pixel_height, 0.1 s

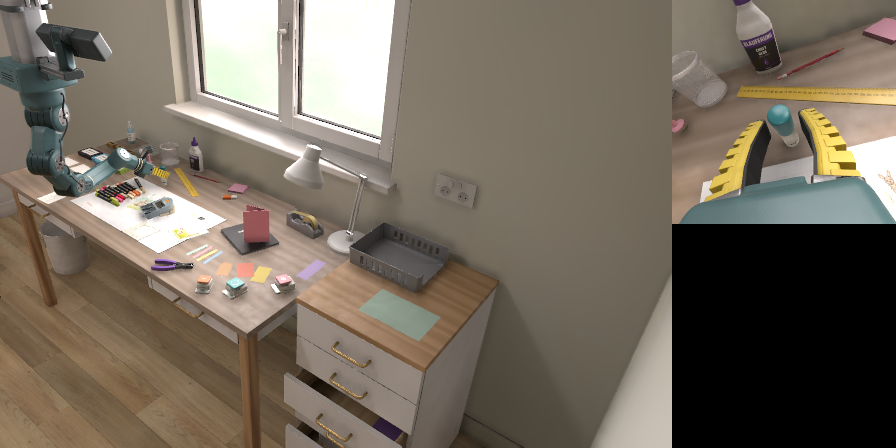R -727 1041 2148, 53 57 63, 77 0 -64, 41. Base. Camera 1048, 3 51 86, 100 -5 0

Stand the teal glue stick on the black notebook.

R163173003500500500499
